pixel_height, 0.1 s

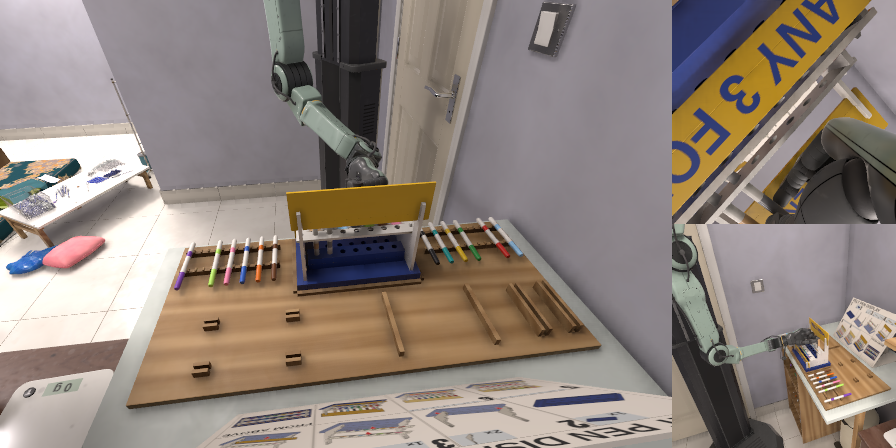R -10 325 457, -70 -17 -69, 71 -8 -70, 1, tips 19 41 148, 22 69 150, 8 53 78, -13 50 69. Base. Camera 489, -1 62 79, 100 1 0

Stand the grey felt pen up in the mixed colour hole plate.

R331208164500500500503t500498500i500502500m500500501r500499500 B500500500
